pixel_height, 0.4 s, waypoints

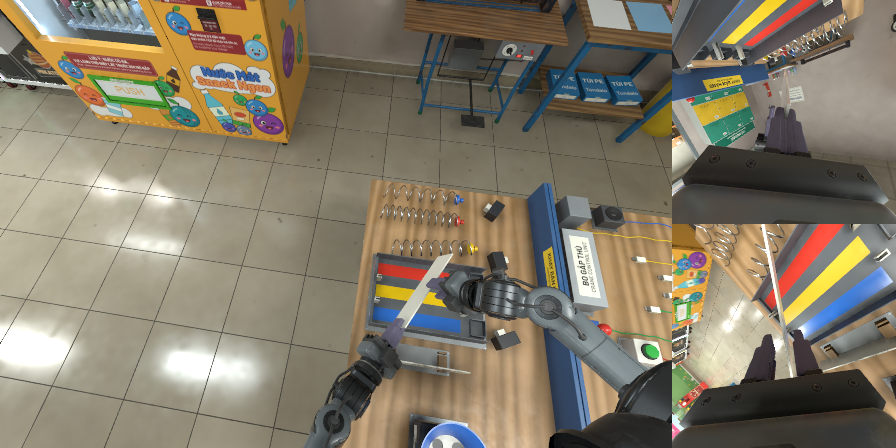R 260 815 219, -31 89 34, 63 46 -63, 28. L 160 836 132, 61 21 77, -63 -46 63, 3. Base. Camera 1044, 0 90 44, 100 0 0

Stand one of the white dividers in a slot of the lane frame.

R429287201 L399324209500500500497 B500500500
